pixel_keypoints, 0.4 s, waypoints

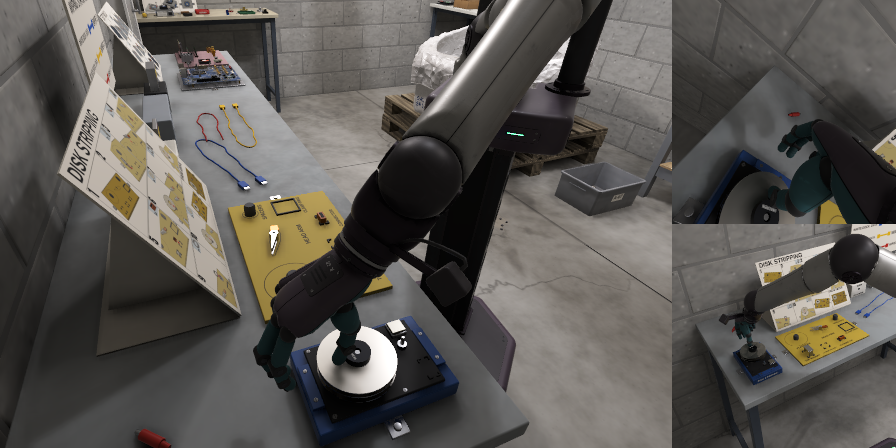R -24 158 447, -1 82 57, -93 20 -31, 47, tips 13 17 124, 24 79 125, 6 79 125, -10 40 65, -21 39 59. Base. Camera 451, 2 -83 -56

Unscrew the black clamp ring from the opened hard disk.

R510581520535685517478712515t506496501i500500500m500500500r500500501l500500500 B500500500
